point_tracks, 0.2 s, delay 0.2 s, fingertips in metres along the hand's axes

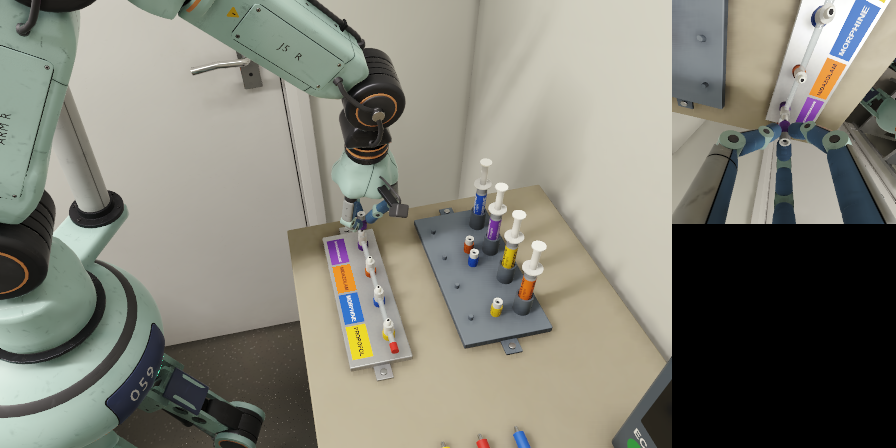R 42 -13 814, 1 59 81, -100 -2 2, 10, tips 0 -12 147, 12 7 147, -11 6 146. Base. Camera 650, -9 -71 -70
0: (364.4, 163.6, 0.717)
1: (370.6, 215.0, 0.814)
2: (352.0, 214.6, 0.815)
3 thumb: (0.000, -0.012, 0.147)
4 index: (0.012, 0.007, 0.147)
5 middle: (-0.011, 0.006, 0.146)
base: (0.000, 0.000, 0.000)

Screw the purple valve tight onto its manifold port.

0: (365.3, 172.9, 0.726)
1: (367.9, 221.0, 0.824)
2: (355.5, 220.7, 0.825)
3 thumb: (0.000, -0.008, 0.145)
4 index: (0.007, 0.003, 0.144)
5 middle: (-0.007, 0.004, 0.144)
